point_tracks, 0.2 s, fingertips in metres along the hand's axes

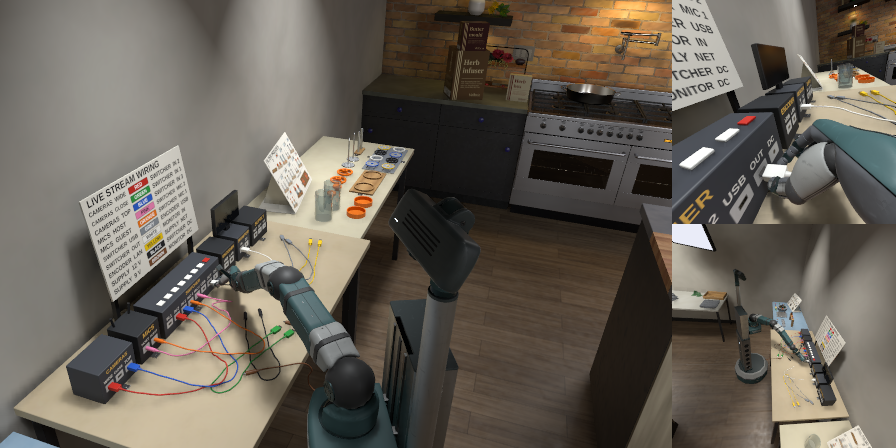R -430 211 1978, -78 41 48, 28 -45 85, 7, tips 14 32 124, 15 62 125, 7 46 62. Base. Camera 2043, 3 -88 -48
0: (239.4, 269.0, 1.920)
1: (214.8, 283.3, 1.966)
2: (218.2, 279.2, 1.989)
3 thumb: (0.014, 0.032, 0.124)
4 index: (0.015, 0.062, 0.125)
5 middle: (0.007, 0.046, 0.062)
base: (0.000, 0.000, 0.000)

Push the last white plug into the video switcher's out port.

0: (238.1, 268.8, 1.921)
1: (213.8, 282.7, 1.969)
2: (216.4, 279.8, 1.986)
3 thumb: (0.018, 0.051, 0.118)
4 index: (0.018, 0.042, 0.118)
